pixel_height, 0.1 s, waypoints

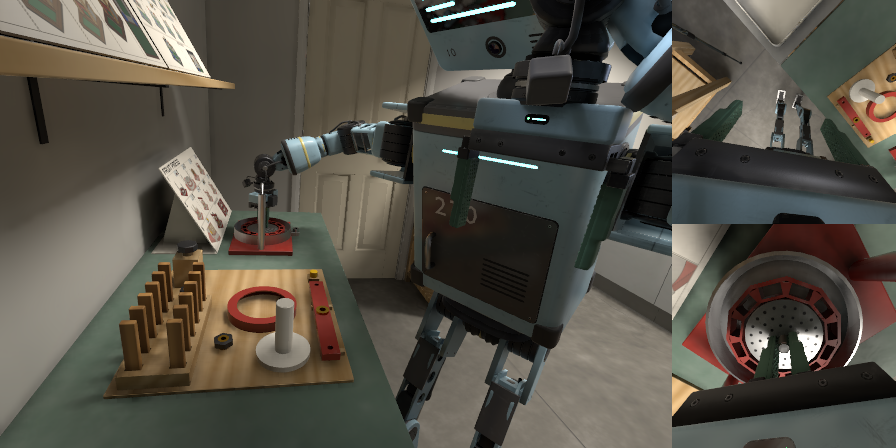R -218 439 1160, -1 100 0, 36 0 93, 15. L 186 110 324, 0 100 0, -69 0 72, 110. Base. Camera 494, 3 34 94, 100 -8 0

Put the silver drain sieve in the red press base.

R262228041500500500485 L514231384500500500500 B500500500
